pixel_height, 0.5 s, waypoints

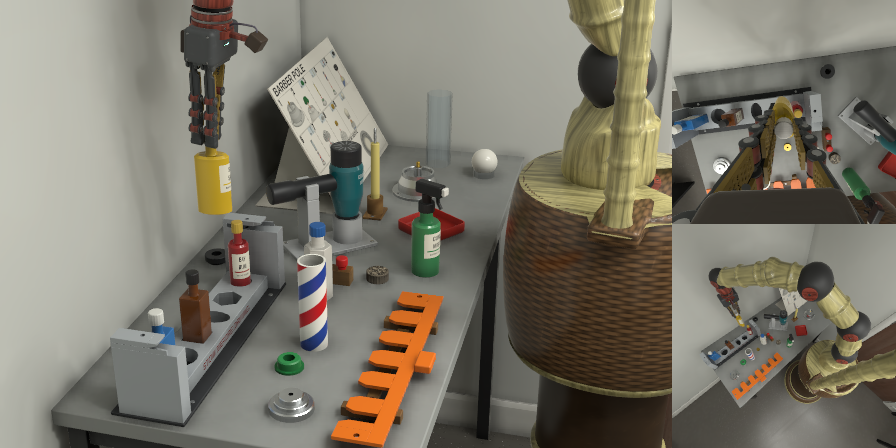R -215 551 1559, -9 100 4, 37 0 93, 22. Camera 874, -1 42 91, 100 2 0

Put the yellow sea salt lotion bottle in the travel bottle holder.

R203173280500521501478
